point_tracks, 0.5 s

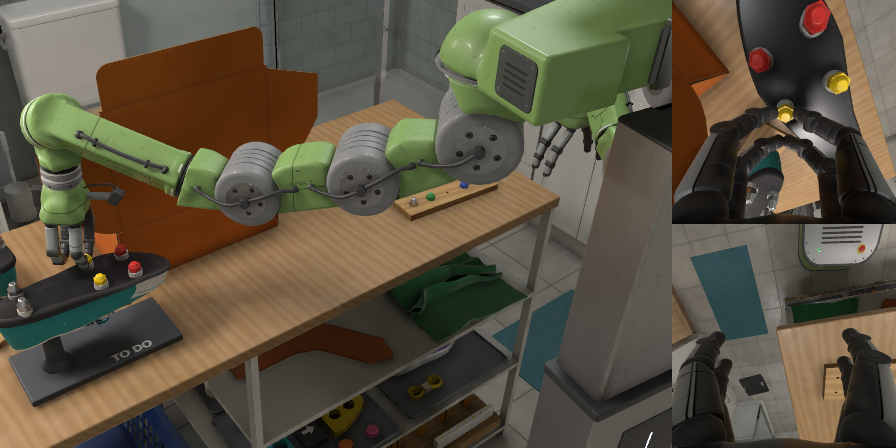R 508 -143 1678, -1 81 59, -88 27 -38, 126, tips 18 -74 147, 18 74 147, -18 74 147, -18 -74 147. L -433 53 1271, -8 81 59, 4 59 -81, 13, tips 19 16 146, 18 -13 146, -18 -6 143, -18 6 144. Base. Camera 982, 1 -81 -59
0: (578.0, 108.6, 1.607)
1: (592.4, 149.9, 1.706)
2: (541.2, 165.7, 1.650)
3: (0.018, -0.074, 0.147)
4: (0.018, 0.074, 0.147)
5: (-0.018, 0.074, 0.147)
6: (-0.018, -0.074, 0.147)
10: (64.1, 195.1, 1.201)
11: (71.2, 261.3, 1.258)
12: (75.9, 248.8, 1.284)
13: (0.019, 0.016, 0.146)
14: (0.018, -0.013, 0.146)
15: (-0.018, -0.006, 0.143)
16: (-0.018, 0.006, 0.144)
base: (0.000, 0.000, 0.000)

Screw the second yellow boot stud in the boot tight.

0: (578.0, 108.6, 1.607)
1: (592.4, 150.0, 1.706)
2: (541.2, 165.7, 1.650)
10: (68.7, 192.4, 1.208)
11: (75.7, 250.7, 1.281)
12: (87.8, 247.6, 1.288)
13: (0.018, 0.006, 0.142)
14: (0.018, 0.001, 0.140)
15: (-0.018, 0.000, 0.140)
16: (-0.018, 0.000, 0.141)
